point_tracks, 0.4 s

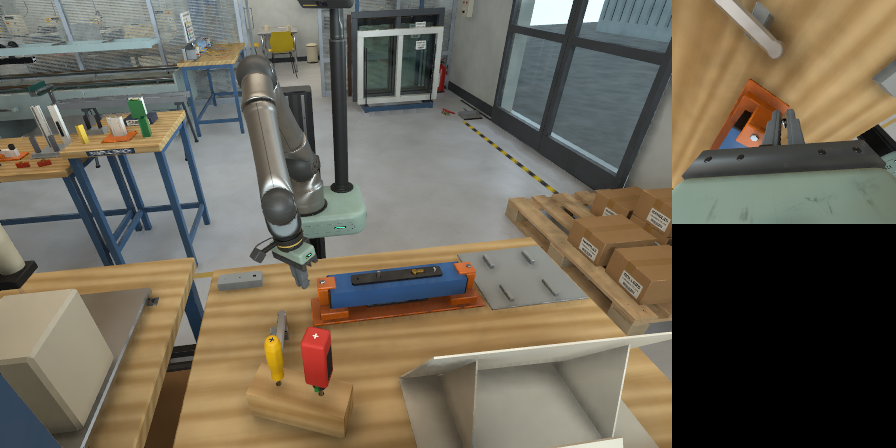R -84 145 947, 18 82 54, -74 -25 63, 8. Base. Camera 716, -4 -84 -54
0: (289.7, 242.9, 0.882)
1: (305.2, 283.0, 0.938)
2: (297.5, 279.2, 0.955)
base: (0.000, 0.000, 0.000)

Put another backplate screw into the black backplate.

0: (316.9, 218.1, 0.883)
1: (318.5, 266.6, 0.913)
2: (310.2, 263.4, 0.928)
